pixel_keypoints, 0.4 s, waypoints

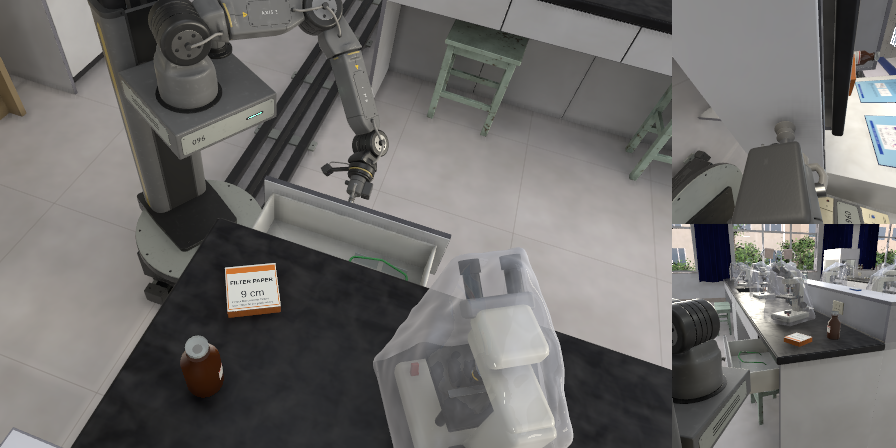R 27 -28 1314, -31 90 -31, -2 -33 -94, 40. Camera 1094, 9 -62 -78

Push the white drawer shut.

R513457458498528457498517455
